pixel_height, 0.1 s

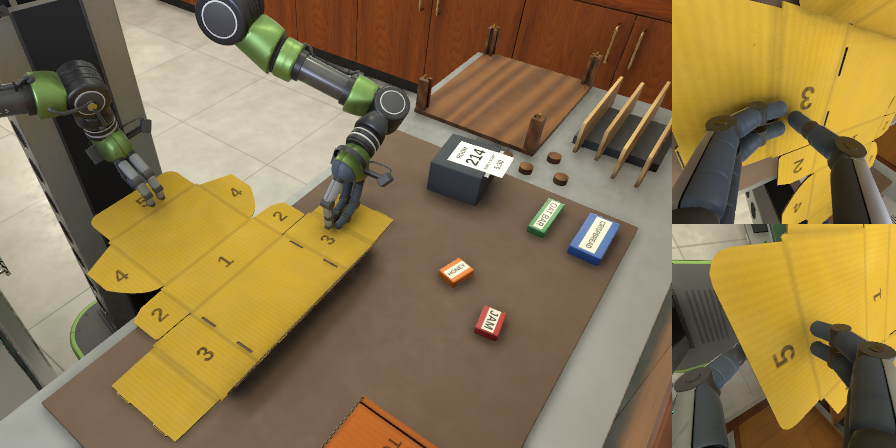R -373 681 810, 44 87 -24, 58 -47 -66, 54, tips 0 -36 146, 12 35 147, -12 35 147. L -5 704 759, -30 87 -40, -52 -50 -69, 1, tips 0 12 146, 12 -5 144, -12 -5 144. Base. Camera 733, 0 68 73, 100 0 0

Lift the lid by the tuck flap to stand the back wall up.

R144172113489500491499t500501500i500500500m500500500 L331222023500500501511t500500500i500489505m500489505 B500500500
